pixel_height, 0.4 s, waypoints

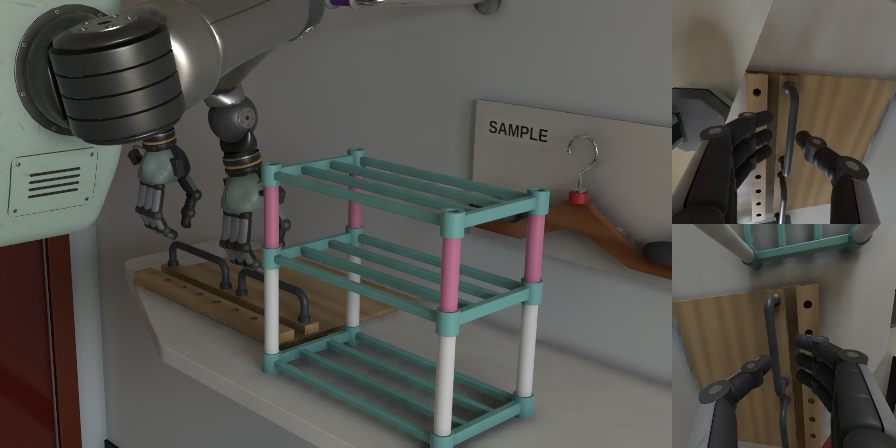R -110 476 1497, 19 98 3, -73 17 -66, 25, tips 0 -22 145, 23 20 146, 0 21 146, -23 20 146. L -282 474 1687, 13 99 11, 73 -17 67, 26, tips 0 22 145, 23 -21 147, 0 -21 146, -23 -21 147. Base. Camera 593, 0 27 96, 100 -2 0

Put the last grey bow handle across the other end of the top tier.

R275268094496498522491t500502500i500499500m500499500r500499500 L184235092488499514497t500498500i500502500m500501500r500502500 B500500500
